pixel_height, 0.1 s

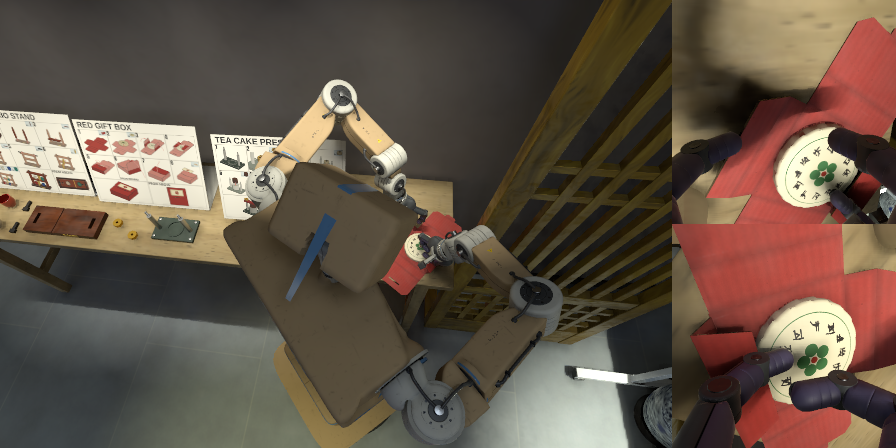R 222 1114 493, -21 92 33, -49 -39 78, 0, tips 0 -1 146, 0 12 108. L 173 1100 601, 30 95 -4, 94 -30 -15, 59, tips 0 39 138, 0 -37 139. Base. Camera 1148, -5 88 48, 100 5 0

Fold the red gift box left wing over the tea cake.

R424253033500500500501t500499501i500501501 L407222048500500500497t500500500i500503500 B500500500
